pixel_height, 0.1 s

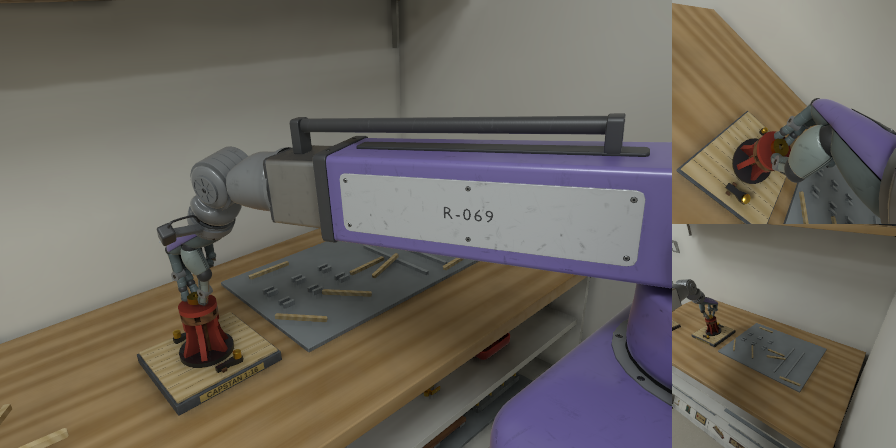R -249 367 662, 0 100 -1, -74 1 68, 19, tips 14 30 121, 25 63 123, 6 64 122, -8 28 67, -17 31 57. Base. Camera 498, -3 37 93, 100 7 0

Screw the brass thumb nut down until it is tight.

R194293130501558499485t503519493i498488497m500490496r500500497l500500499 B500500500
